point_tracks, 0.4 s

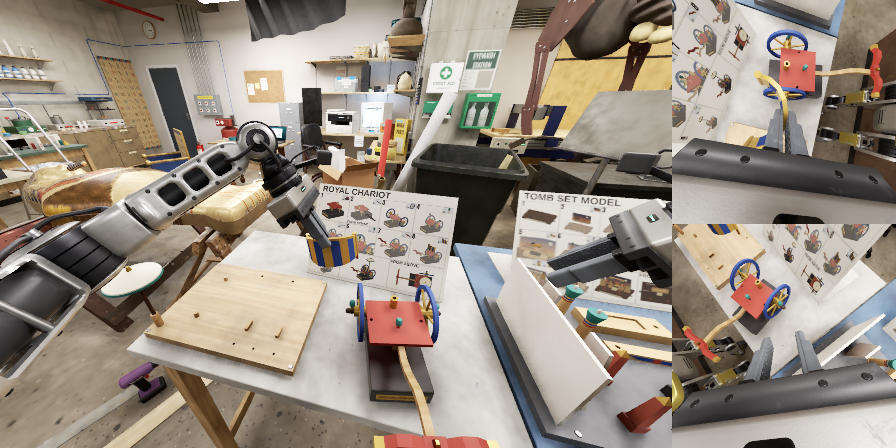R 329 68 329, -43 53 73, 65 -38 66, 32. L -22 31 441, 52 78 33, -18 48 -86, 5. Base. Camera 489, 0 -87 -49
0: (689.8, 227.7, 0.241)
1: (559.6, 279.1, 0.312)
2: (559.5, 260.7, 0.346)
10: (287.4, 187.8, 0.401)
11: (322.2, 242.3, 0.430)
12: (325.0, 235.4, 0.452)
base: (0.000, 0.000, 0.000)

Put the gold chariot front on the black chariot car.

0: (706.0, 210.0, 0.252)
1: (570.8, 256.3, 0.332)
2: (575.5, 243.2, 0.362)
10: (331.4, 193.0, 0.348)
11: (369.9, 251.7, 0.382)
12: (370.3, 244.5, 0.399)
